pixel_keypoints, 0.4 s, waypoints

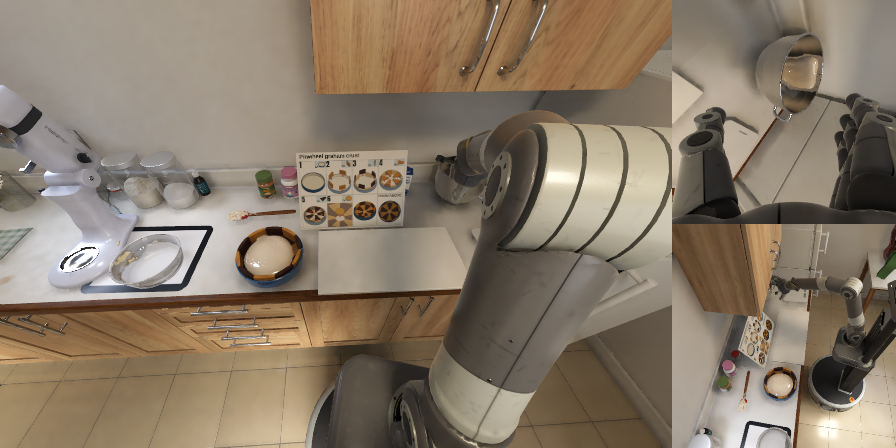R 452 -165 770, 43 -1 90, 38 -91 -19, 152, tips 0 -92 176, 30 90 178, 0 90 178, -30 91 178. Base. Head 11 47. Camera 695, 0 -68 -73

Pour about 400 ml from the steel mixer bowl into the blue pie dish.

R634425465617472470642399471t500499500i500500500m500500500r500499500 B500500500 E500500
